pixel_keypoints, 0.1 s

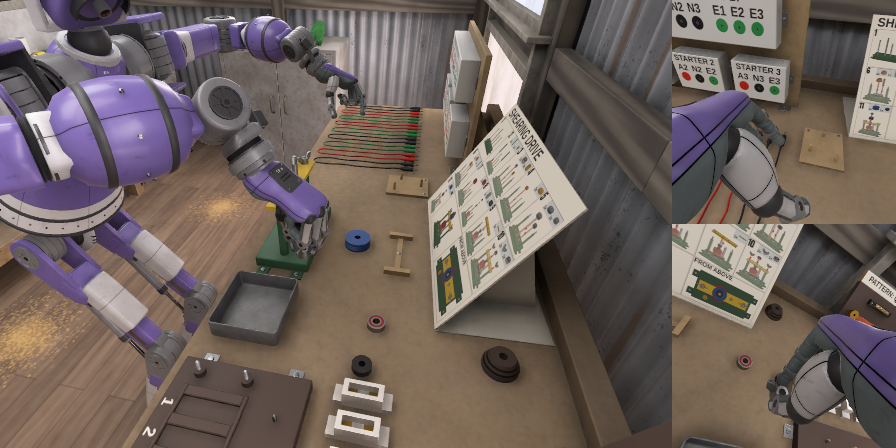R -48 33 580, 1 81 58, 91 23 -33, 3, tips 15 34 124, 16 59 125, 7 44 63, -10 42 56. L 33 -301 1038, 16 99 2, -96 16 -24, 43, tips 15 -7 124, 15 -86 125, 7 -44 74, -10 -40 66. Base. Camera 529, 0 -82 -58

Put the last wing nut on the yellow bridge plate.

R453376547454481541463486541t501511497i501490497m500500500r500500500 L504266500499334499523330501t500500500i500500500m500500500r500500499 B500500500
